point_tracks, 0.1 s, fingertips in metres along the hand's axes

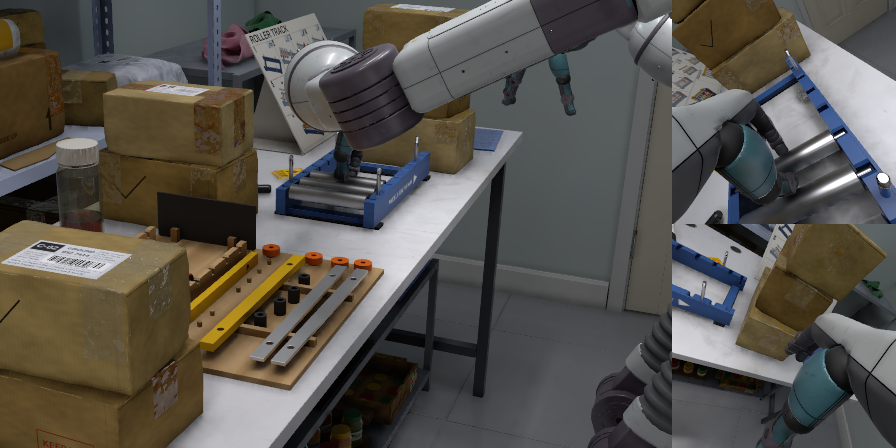R 434 -260 2068, -3 94 34, -80 -23 55, 119, tips 21 -14 152, 30 130 154, 6 130 155. L 22 -91 1898, -3 94 34, -33 31 -89, 15, tips 21 -33 153, 23 -81 155, 9 -56 79. Base. Camera 617, 3 -94 -34
0: (543.8, 45.2, 2.027)
1: (568.4, 106.7, 2.030)
2: (508.7, 96.4, 2.107)
3 thumb: (0.021, -0.014, 0.152)
4 index: (0.030, 0.130, 0.154)
5 middle: (0.006, 0.130, 0.155)
10: (348.4, 117.0, 1.857)
11: (343.3, 179.2, 1.882)
12: (349.0, 174.5, 1.913)
13 thumb: (0.021, -0.033, 0.153)
14 index: (0.023, -0.081, 0.155)
15 middle: (0.009, -0.056, 0.079)
base: (0.000, 0.000, 0.000)

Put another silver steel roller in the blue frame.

0: (543.7, 45.1, 2.027)
1: (568.3, 106.6, 2.030)
2: (508.6, 96.3, 2.107)
10: (348.1, 117.5, 1.857)
11: (342.8, 179.9, 1.881)
12: (349.1, 174.6, 1.915)
13 thumb: (0.021, -0.029, 0.153)
14 index: (0.022, -0.083, 0.155)
